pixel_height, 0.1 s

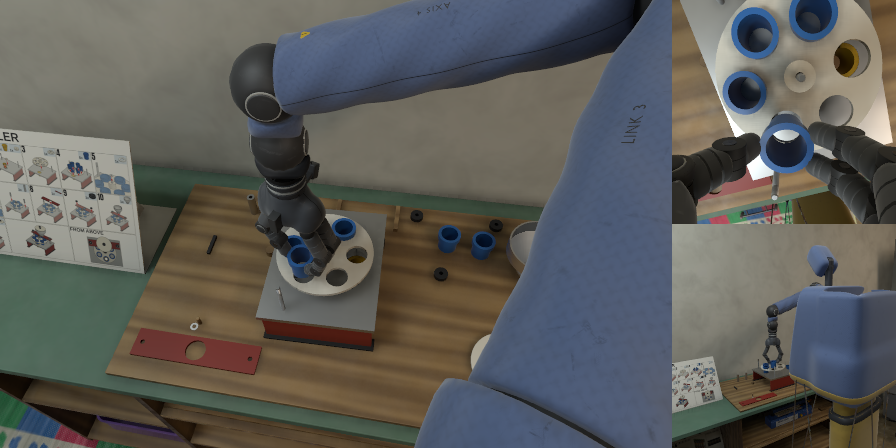R -94 700 476, 0 100 0, 87 0 -49, 38, tips 0 -31 176, 15 30 178, -15 30 178. Camera 907, -3 79 61, 100 4 0

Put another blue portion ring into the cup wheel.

R298254201500500500485t500513496i500489497m500490498
